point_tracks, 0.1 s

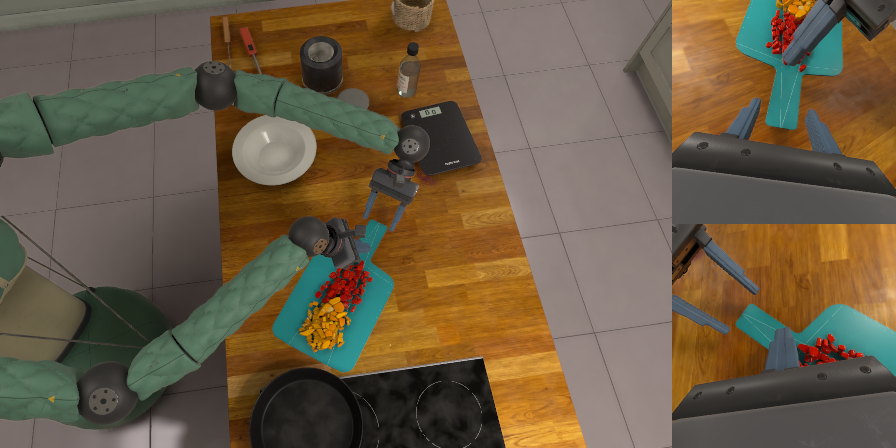R 70 59 1286, 62 15 77, 30 86 -41, 0. L 111 -10 1326, -34 88 34, -88 -42 21, 63. Camera 1240, -2 -42 -91
0: (333.2, 240.9, 1.194)
1: (362.1, 243.5, 1.290)
2: (364.8, 250.6, 1.282)
10: (396.6, 176.2, 1.285)
11: (364.1, 212.2, 1.335)
12: (393.5, 226.1, 1.317)

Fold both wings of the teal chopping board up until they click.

0: (333.1, 241.3, 1.198)
1: (362.0, 243.9, 1.294)
2: (364.6, 251.0, 1.286)
10: (396.0, 177.4, 1.292)
11: (364.3, 213.4, 1.342)
12: (392.5, 226.6, 1.324)
